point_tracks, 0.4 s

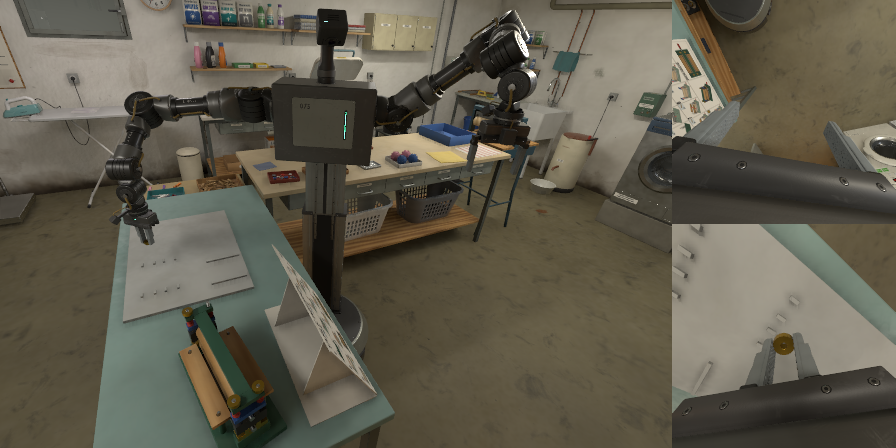R -713 62 1239, -4 85 52, -96 -17 20, 24. L 422 -152 887, -5 85 52, 100 7 -2, 110. Base. Camera 1668, 5 -85 -52
0: (137.8, 211.7, 1.176)
1: (151.3, 240.4, 1.234)
2: (141.4, 238.3, 1.243)
10: (504.6, 122.1, 0.825)
11: (514.9, 168.5, 0.886)
12: (466.5, 165.4, 0.889)
base: (0.000, 0.000, 0.000)

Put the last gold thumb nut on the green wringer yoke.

0: (146.7, 219.4, 1.086)
1: (160.4, 248.3, 1.152)
2: (150.4, 249.2, 1.146)
10: (504.6, 122.1, 0.825)
11: (514.9, 168.6, 0.886)
12: (466.5, 165.4, 0.889)
